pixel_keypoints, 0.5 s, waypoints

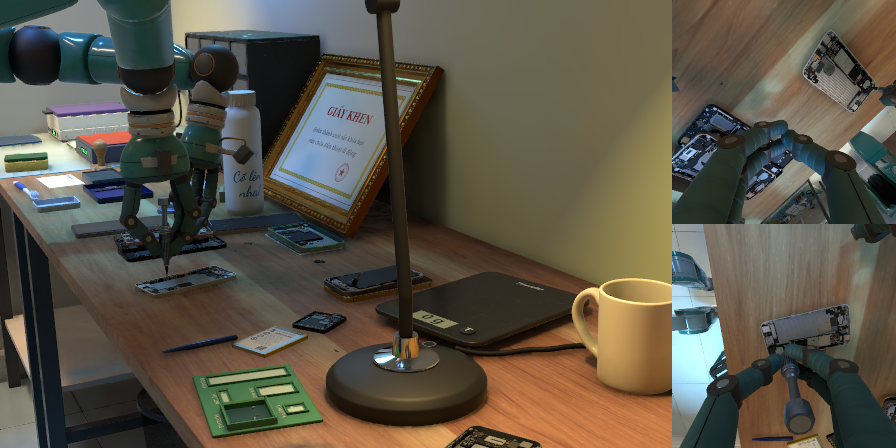R -233 26 1238, 3 97 25, 87 -15 47, 3, tips 0 -9 145, 12 9 146, -12 13 146. L -223 0 1384, -18 98 1, -34 -5 -94, 0, tips 0 6 145, 12 -4 146, -12 -3 146. Base. Camera 391, -2 -97 -25

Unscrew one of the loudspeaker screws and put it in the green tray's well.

R322395501324526510334528493t500521489i500489495m500477489 L365380500t500498499i500502499m500502500 B500500500
